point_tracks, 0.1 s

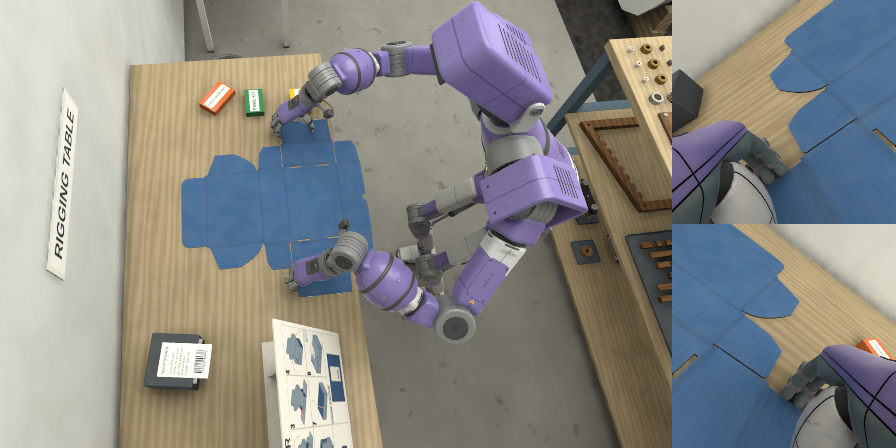R -120 -273 1445, 5 38 92, -99 14 0, 78, tips 15 0 124, 21 93 125, 4 94 126, -12 94 122. L -62 137 1274, 6 38 92, 99 -15 -1, 78, tips 15 0 124, 21 -93 125, 4 -94 125, -12 -94 122. Base. Camera 2108, 6 -39 -92
0: (288.5, 106.6, 1.334)
1: (310.8, 128.5, 1.445)
2: (277.8, 133.1, 1.445)
3: (0.015, 0.000, 0.124)
4: (0.021, 0.093, 0.125)
5: (0.004, 0.094, 0.126)
6: (-0.012, 0.094, 0.122)
10: (305.6, 261.4, 1.163)
11: (329.7, 272.8, 1.274)
12: (292.4, 278.3, 1.274)
13: (0.015, 0.000, 0.124)
14: (0.021, -0.093, 0.125)
15: (0.004, -0.094, 0.125)
16: (-0.012, -0.094, 0.122)
base: (0.000, 0.000, 0.000)

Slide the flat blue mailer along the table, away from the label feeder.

0: (300.9, 106.4, 1.341)
1: (322.5, 128.1, 1.451)
2: (290.2, 132.8, 1.452)
3: (0.015, 0.001, 0.124)
5: (0.004, 0.091, 0.126)
6: (-0.013, 0.094, 0.122)
10: (318.0, 260.1, 1.168)
11: (341.4, 271.4, 1.277)
12: (304.8, 276.8, 1.280)
13: (0.015, -0.001, 0.124)
15: (0.004, -0.092, 0.126)
